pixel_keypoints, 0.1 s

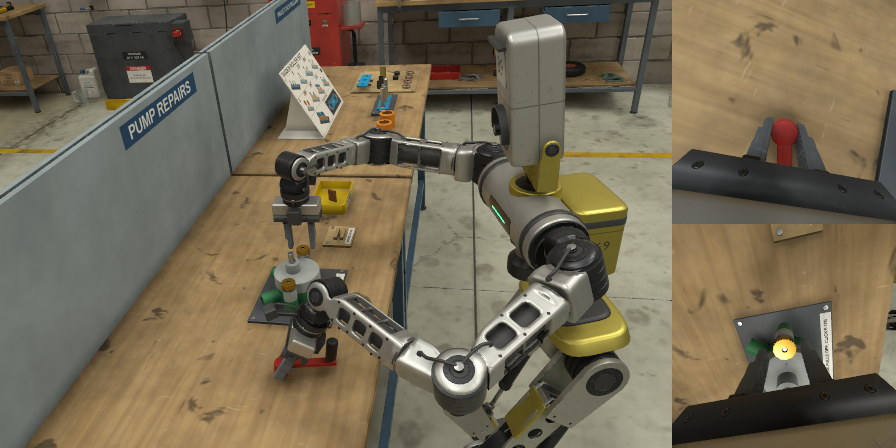R -84 47 1423, 8 85 51, 99 1 -17, 44. L -110 290 1174, -45 76 46, 5 -49 87, 31. Base. Camera 1725, -8 -85 -51

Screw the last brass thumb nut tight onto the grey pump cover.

R464440497454504498480506499 L468622493446673491442694499
